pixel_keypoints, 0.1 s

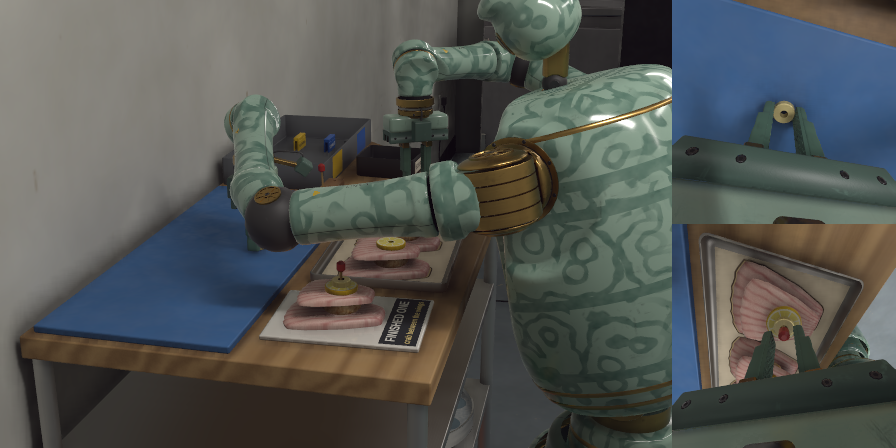R 148 -84 1834, 3 96 26, 97 -9 23, 24. L -136 28 1704, 1 94 33, -26 32 -91, 25. Base. Camera 601, -1 -95 -32

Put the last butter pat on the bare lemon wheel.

R578332499567429499590426499 L418419499417525500425514498 B500500500
